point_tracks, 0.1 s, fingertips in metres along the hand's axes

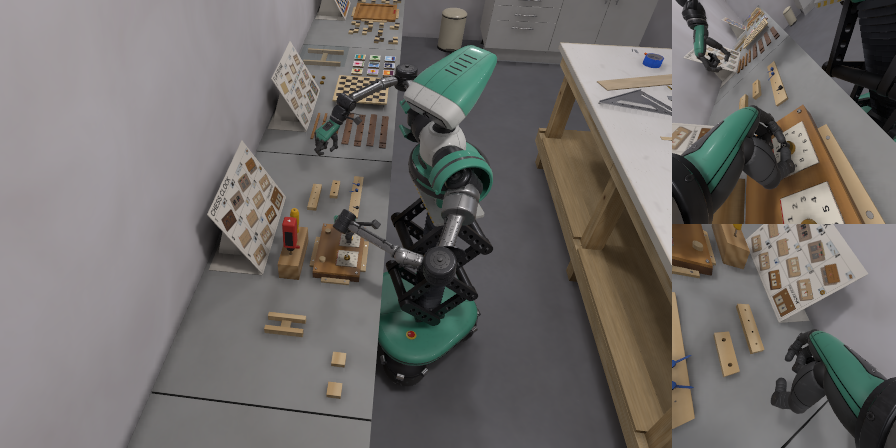R -38 -288 2018, -1 73 69, -81 39 -43, 16, tips 17 25 107, 17 69 108, 6 43 74, -10 41 66, -22 39 60. L 47 47 1775, -1 67 74, -7 74 -67, 1, tips 18 -34 106, 19 -57 107, 7 -45 63, -10 -42 56, -22 -42 51. Base. Camera 2155, 1 -73 -68
0: (325.8, 127.5, 1.936)
1: (329.4, 151.2, 2.026)
2: (322.1, 154.1, 2.010)
3 thumb: (0.017, 0.025, 0.107)
4 index: (0.017, 0.069, 0.108)
5 middle: (0.006, 0.043, 0.074)
6 ring: (-0.010, 0.041, 0.066)
7 little: (-0.022, 0.039, 0.060)
10: (349.1, 213.2, 1.687)
11: (348.0, 238.4, 1.768)
12: (348.3, 233.9, 1.783)
13 thumb: (0.018, -0.034, 0.106)
14 index: (0.019, -0.057, 0.107)
15 middle: (0.007, -0.045, 0.063)
16 ring: (-0.010, -0.042, 0.056)
17 little: (-0.022, -0.042, 0.051)
base: (0.000, 0.000, 0.000)

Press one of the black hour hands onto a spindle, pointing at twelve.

0: (325.7, 127.5, 1.936)
1: (329.3, 151.2, 2.026)
2: (322.1, 154.1, 2.010)
5 middle: (0.007, 0.044, 0.073)
6 ring: (-0.010, 0.040, 0.065)
7 little: (-0.021, 0.039, 0.060)
10: (349.0, 213.7, 1.688)
11: (348.0, 238.7, 1.770)
12: (348.2, 234.5, 1.784)
13 thumb: (0.021, -0.054, 0.094)
14 index: (0.023, -0.040, 0.097)
16 ring: (-0.010, -0.043, 0.055)
17 little: (-0.022, -0.042, 0.050)
